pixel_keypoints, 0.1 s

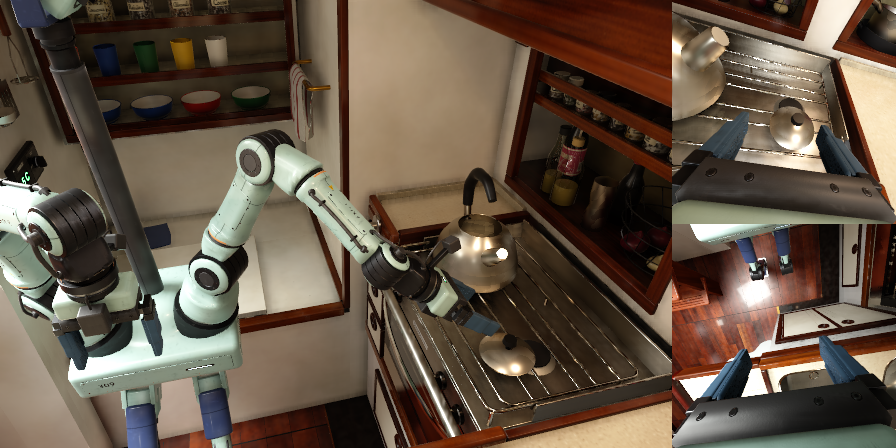R -313 183 689, 2 83 56, 97 -14 18, 94. L 270 163 907, 83 41 39, 17 47 -86, 94. Camera 771, -2 -83 -56

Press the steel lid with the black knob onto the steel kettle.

R259594500 L602618494664679491641615488
